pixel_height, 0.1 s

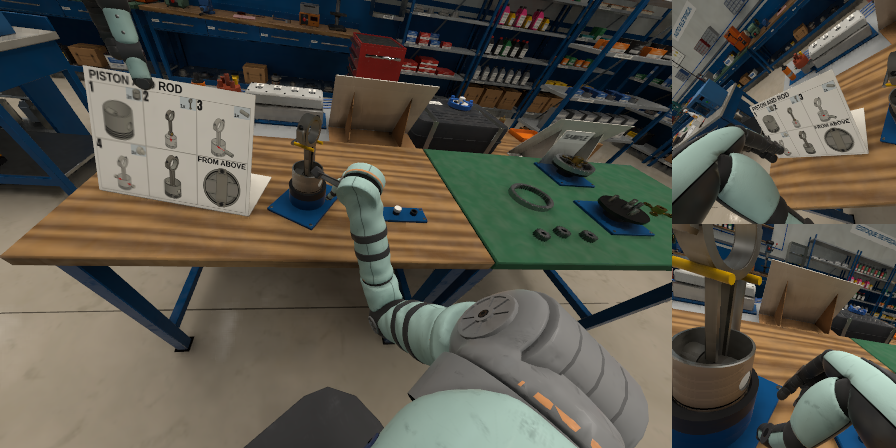R 33 377 474, -42 85 33, 45 -11 88, 18, tips 12 18 104, 13 60 105, 6 37 62. L -178 66 247, 0 100 0, 60 0 -80, 81, tips 13 10 103, 18 -89 104, 3 -90 105. Base. Camera 463, 8 72 69, 99 -11 0

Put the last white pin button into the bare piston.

R332191087502498498500t500501500i500498500m500500500 L131058397500500500500 B500500500
